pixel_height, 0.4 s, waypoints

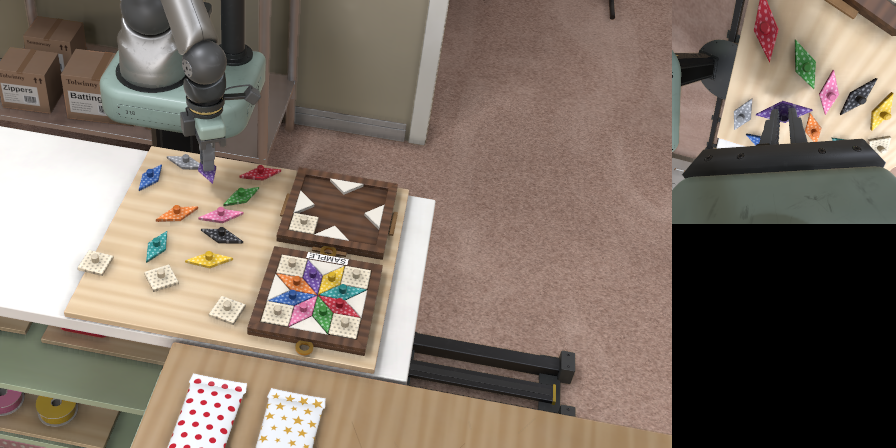R -168 1177 1421, 0 100 -1, 33 -1 -94, 13. Camera 1265, 5 68 73, 100 -7 0

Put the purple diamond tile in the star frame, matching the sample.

R281164094500507500487
